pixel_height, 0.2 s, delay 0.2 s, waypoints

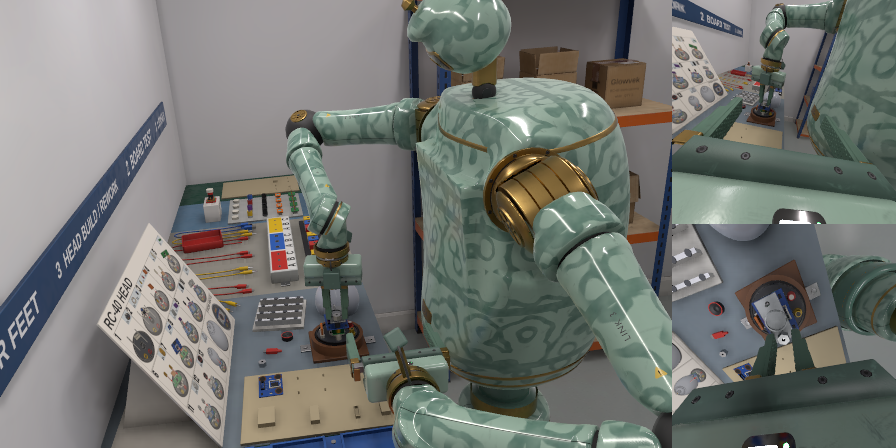R -41 624 1072, 0 100 2, 100 0 -8, 22. L 47 510 790, -13 1 99, 99 0 13, 110. Base. Camera 718, -3 37 93, 100 7 0

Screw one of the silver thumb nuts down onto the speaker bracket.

R335311094500389499500 L389336208500500500500 B500500500
